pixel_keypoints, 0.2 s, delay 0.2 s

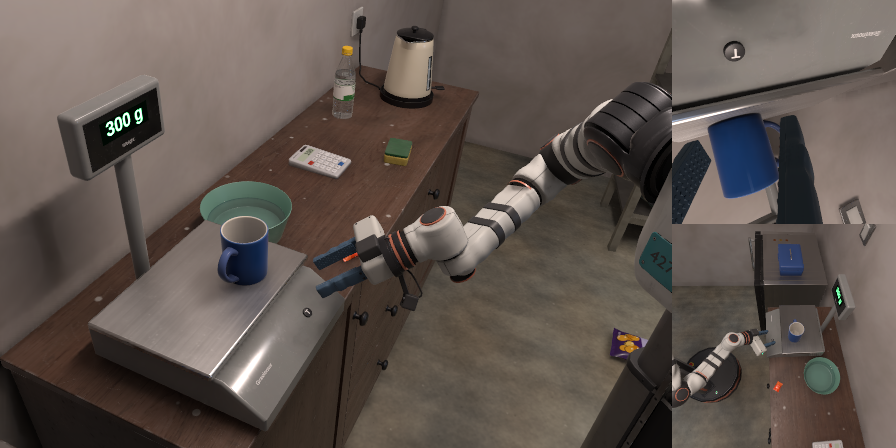R -18 103 932, -88 44 20, 9 56 -82, 62. Camera 780, 6 -80 -59

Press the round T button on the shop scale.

R545549485488593486487604541
